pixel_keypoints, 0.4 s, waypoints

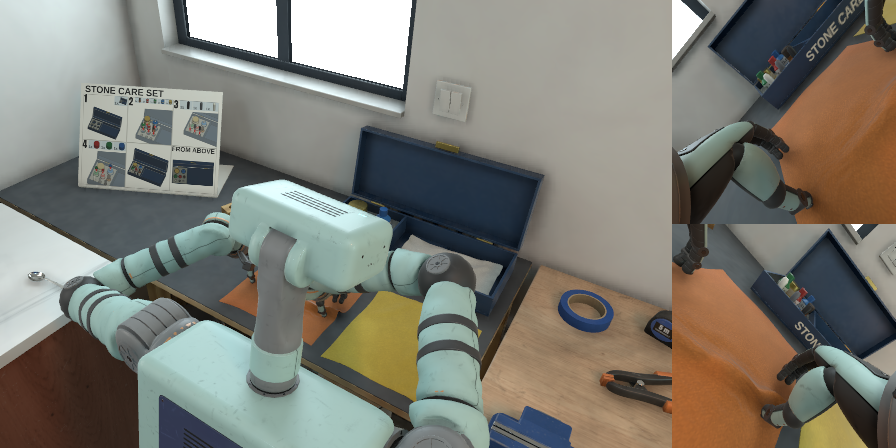R -12 182 1193, 3 77 63, 57 -53 63, 37, tips 13 15 104, 17 61 105, 3 67 105. L -175 110 1285, 3 77 63, -57 53 -62, 53, tips 12 -3 104, 17 -70 106, 3 -69 105. Base. Camera 849, 3 -82 -57

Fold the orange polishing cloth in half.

R493562503488630505501609501t500505500i500497500m500498500 L422510503418579506436555502t500498500i500507500m500505500 B500500500
